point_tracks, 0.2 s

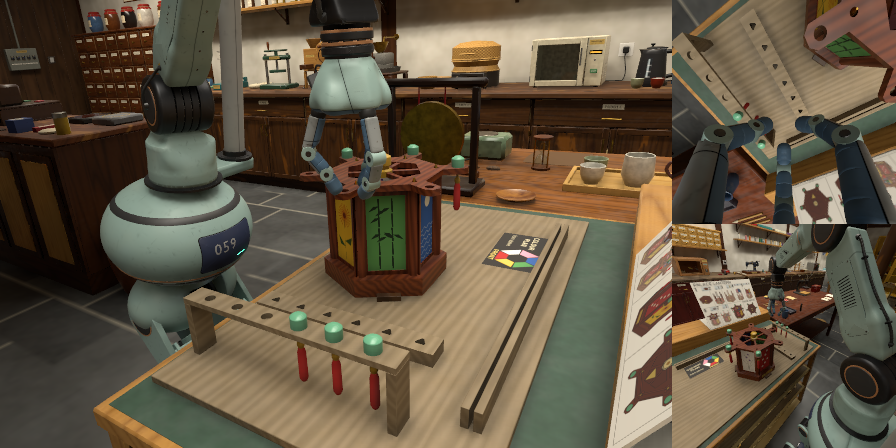R 23 -52 590, 7 93 37, 100 -5 -6, 31, tips 0 -23 146, 20 12 147, -20 12 146. Base. Camera 1212, -6 -93 -36
0: (348.4, 82.2, 0.546)
1: (333.4, 182.8, 0.591)
2: (374.0, 180.7, 0.588)
3: (0.000, -0.023, 0.146)
4: (0.020, 0.012, 0.147)
5: (-0.020, 0.012, 0.146)
base: (0.000, 0.000, 0.000)

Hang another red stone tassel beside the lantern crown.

0: (316.8, 92.6, 0.510)
1: (302.9, 198.9, 0.555)
2: (346.2, 196.8, 0.552)
4: (0.021, 0.011, 0.146)
